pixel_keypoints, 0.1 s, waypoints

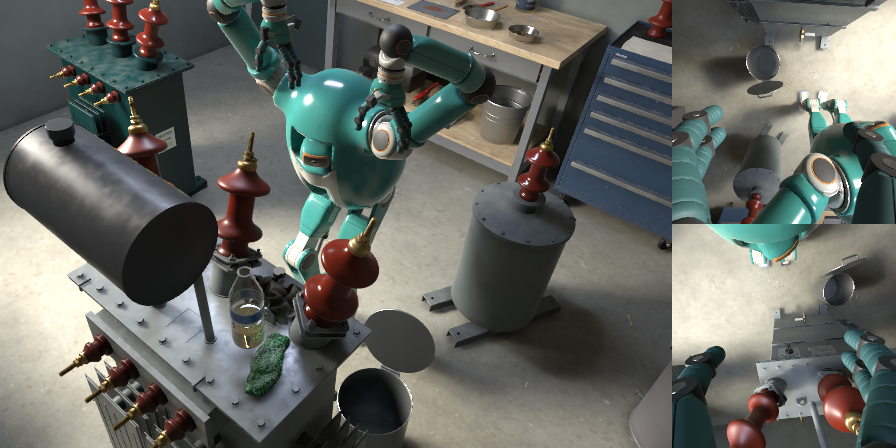R -155 -391 1486, -3 78 62, 75 43 -50, 115, tips 0 -67 146, 12 65 147, -12 65 147. L 109 -216 1383, -9 77 63, -77 -45 45, 116, tips 0 67 146, 12 -66 147, -12 -66 147. Camera 1996, 6 -76 -65

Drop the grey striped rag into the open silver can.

R436219507424279504455297501t500506500i500494500m500494500 L549310505520363499561393502t500494500i500506500m500506500
